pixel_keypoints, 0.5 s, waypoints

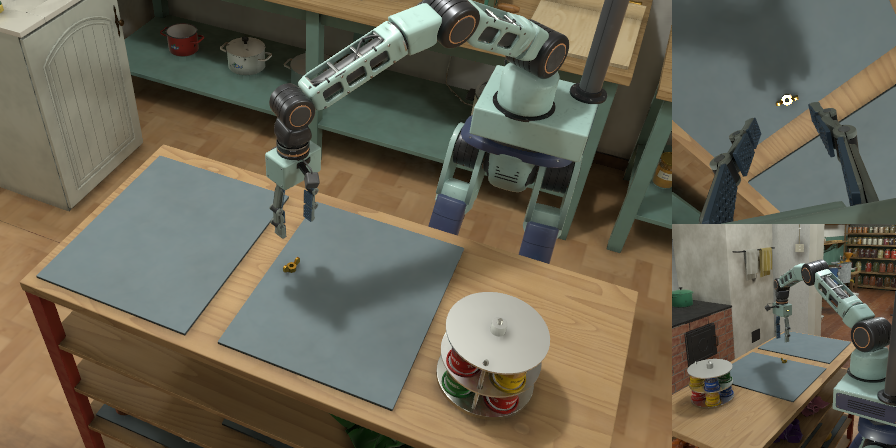R -86 -9 1527, -2 73 68, -73 46 -51, 66. Base. Camera 1999, 3 -73 -68

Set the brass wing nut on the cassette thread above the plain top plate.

R454480550468526548441556547 B500500500
